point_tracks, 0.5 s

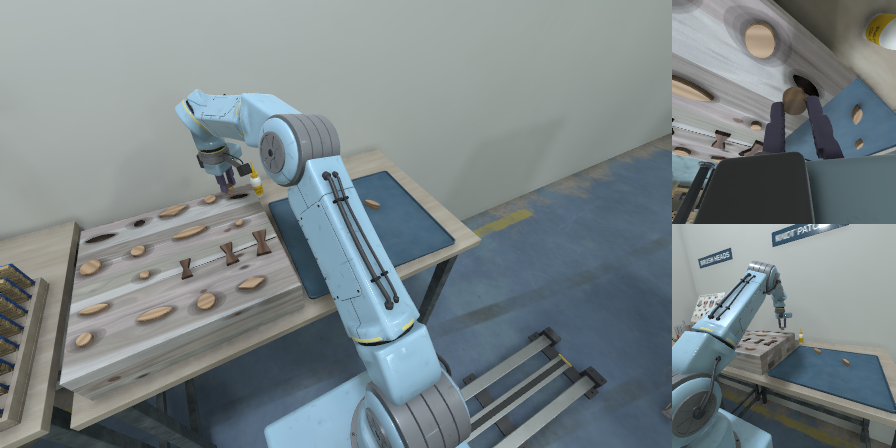R -288 -97 771, 0 71 71, 31 -67 67, 23. Base. Camera 629, 0 -71 -71
0: (210.9, 144.5, 0.686)
1: (219.6, 190.7, 0.756)
2: (228.9, 181.0, 0.785)
base: (0.000, 0.000, 0.000)

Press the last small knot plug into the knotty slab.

0: (194.0, 145.7, 0.686)
1: (207.1, 189.1, 0.764)
2: (211.7, 184.6, 0.777)
